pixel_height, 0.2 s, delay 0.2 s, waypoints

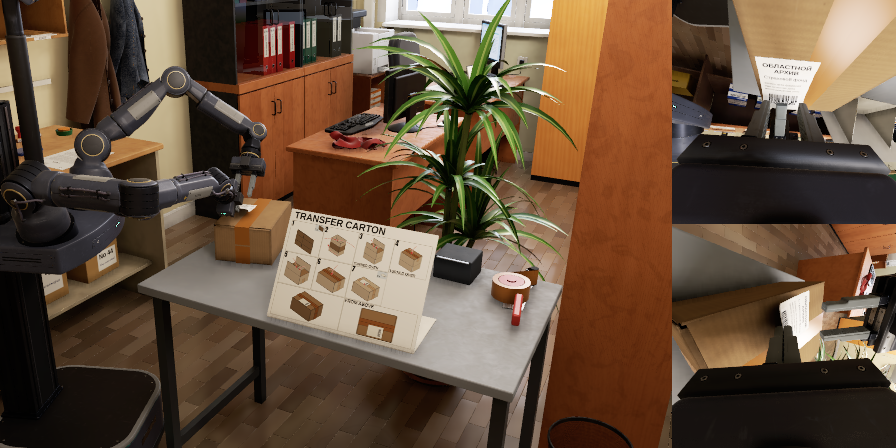R -311 781 2062, 12 64 76, 10 -77 64, 0. L -296 752 2137, -12 71 -70, 99 0 -17, 36. Base. Camera 932, 1 37 93, 100 -2 0

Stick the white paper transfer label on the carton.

R234211138500501500499 L238203152500501500500 B500500500
